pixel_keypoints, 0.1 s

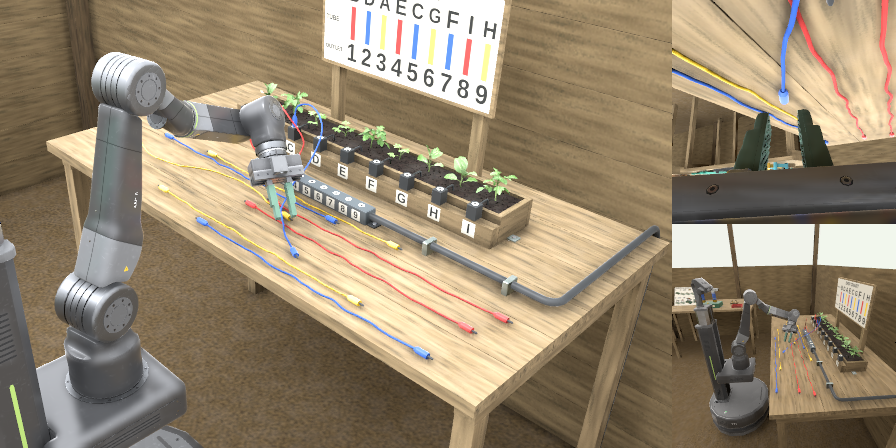R -109 -25 1638, 22 95 -22, 94 -15 32, 24. Base. Camera 866, 4 -87 -50

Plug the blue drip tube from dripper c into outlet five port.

R439412496 B500500500
